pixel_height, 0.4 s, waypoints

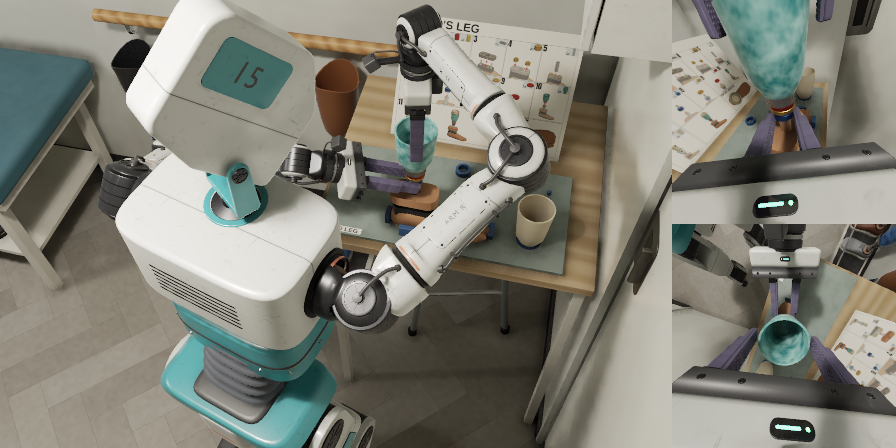R 87 990 958, 0 100 0, 7 0 100, 98. L 82 1127 958, 93 37 7, 7 0 -100, 33. Base. Camera 1285, -6 80 60, 100 7 0

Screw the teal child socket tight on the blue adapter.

R415135295500512500484 L412179159500500500490 B500500500
